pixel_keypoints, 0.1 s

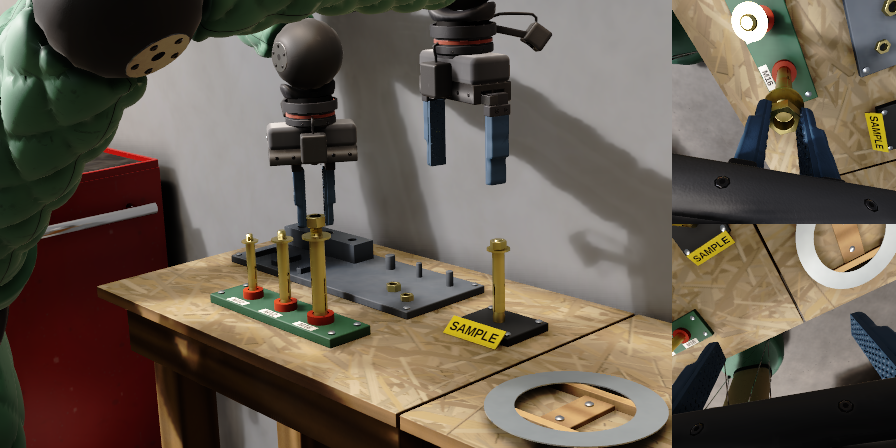R 141 -66 1223, 4 97 26, 44 21 -87, 110. L -27 -11 1447, 4 97 26, 100 -6 7, 23. Camera 506, -5 -97 -26

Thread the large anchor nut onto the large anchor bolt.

R625244500 L474355501487491500471492501
